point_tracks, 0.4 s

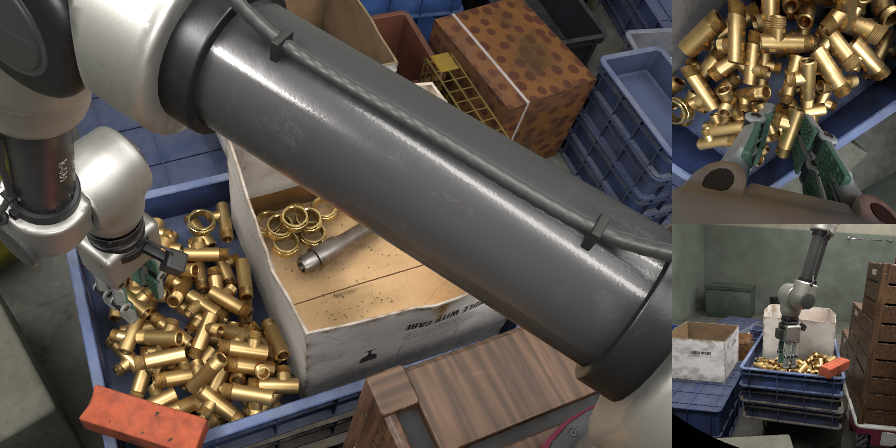R -263 89 925, -10 56 82, -61 62 -50, 34. Camera 1320, 9 -56 -83
0: (118.7, 241.6, 0.826)
1: (147.8, 277.6, 0.938)
2: (116.7, 305.4, 0.911)

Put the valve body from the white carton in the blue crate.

0: (122.9, 243.8, 0.834)
1: (148.4, 281.8, 0.944)
2: (123.6, 304.1, 0.922)
